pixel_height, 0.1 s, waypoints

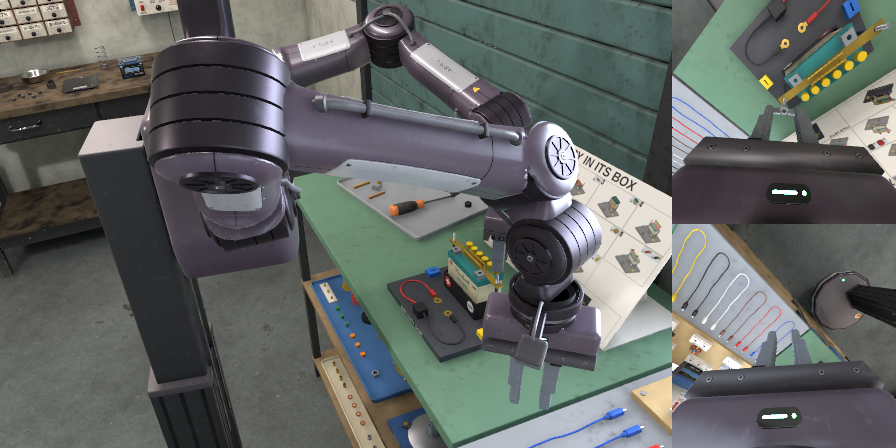R 177 520 450, -1 100 0, -94 -1 34, 21. L 253 641 872, 0 100 0, 42 0 91, 31. Base. Camera 814, -4 52 85, 100 8 0

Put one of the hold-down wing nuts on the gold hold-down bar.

R529392293499501499500 L499264161500500501470 B500500500
